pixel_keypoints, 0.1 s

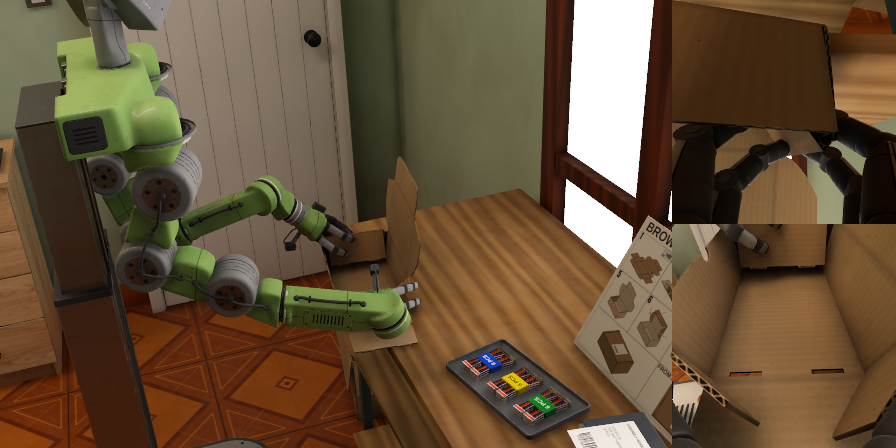R 79 170 1898, -8 -4 100, 99 -13 8, 126, tips 18 -101 127, 18 103 128, -18 103 129, -18 -102 129. L 28 46 2060, 77 45 45, -27 -42 87, 28, tips 18 26 146, 18 -18 144, -18 -2 144, -18 23 145. Base. Camera 1842, -8 -88 -46

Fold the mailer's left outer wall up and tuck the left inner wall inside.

R540616509501611508564597509t500504503i500500501m500496502r500504502 L473494500509522497513531504t500481493i500519492m500523485r500472487 B500500500
